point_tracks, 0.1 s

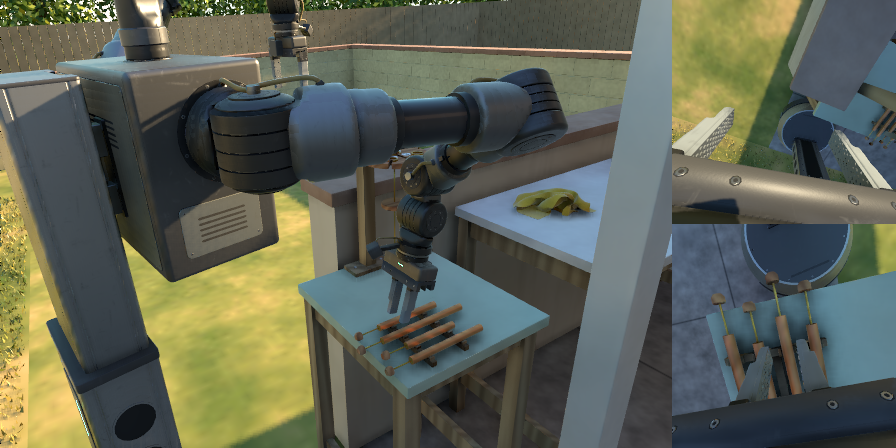R 128 179 960, -17 95 28, -52 -33 79, 29. L -121 -371 1260, 5 91 40, 64 28 -72, 110. Base. Camera 631, -5 -91 -40
0: (410.6, 256.5, 0.927)
1: (405.7, 316.9, 0.940)
2: (390.5, 305.4, 0.980)
10: (285.4, 35.7, 1.212)
11: (304.2, 85.6, 1.214)
12: (276.3, 82.4, 1.307)
base: (0.000, 0.000, 0.000)

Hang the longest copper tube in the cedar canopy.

0: (407.0, 266.4, 0.933)
1: (402.2, 326.5, 0.946)
2: (387.5, 314.7, 0.986)
10: (285.3, 35.8, 1.213)
11: (304.1, 85.7, 1.214)
12: (276.3, 82.5, 1.307)
